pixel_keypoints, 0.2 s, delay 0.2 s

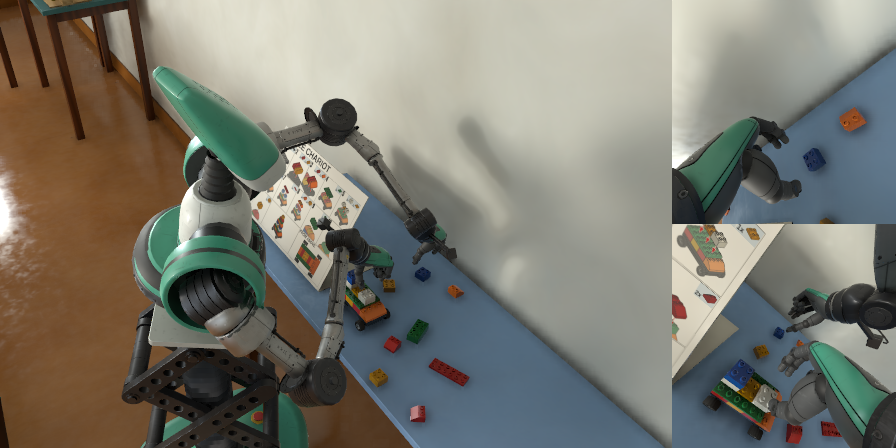R 89 141 1686, 0 78 63, 79 -38 48, 42, tips 15 18 124, 23 75 125, 7 75 125, -10 41 61, -21 40 55. L 242 83 1817, -24 62 75, -70 43 -57, 57, tips 15 -11 124, 24 -83 126, 6 -83 125, -10 -40 66, -21 -39 59. Base. Camera 1285, 3 -78 -63

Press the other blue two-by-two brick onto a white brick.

R575572459560631463575615464t500501500i500500500m500500500r500500503l500500503 L602524517576571516596549518t500500500i500500500m500500500r500500499l501500499 B500500500
